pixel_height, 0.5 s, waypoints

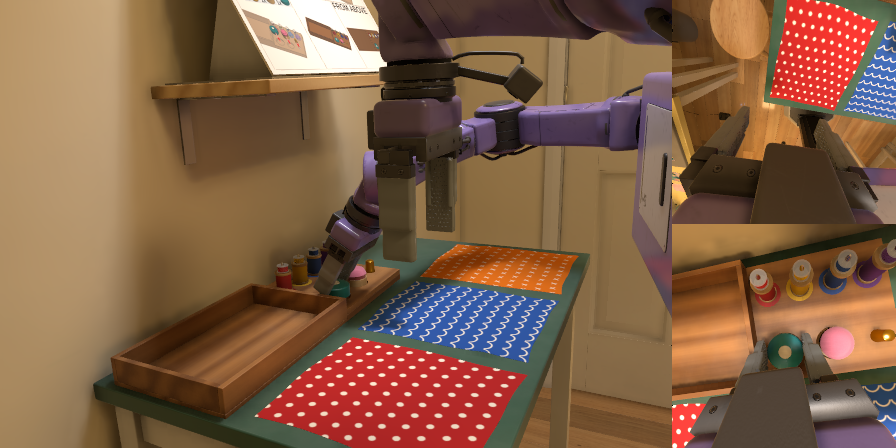R -24 324 903, -44 87 25, 49 0 87, 50. L 73 141 514, 0 100 0, 49 0 87, 94. Base. Camera 373, -1 24 97, 100 5 0

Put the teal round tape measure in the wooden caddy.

R332284040500500500496 L421231232 B500500500
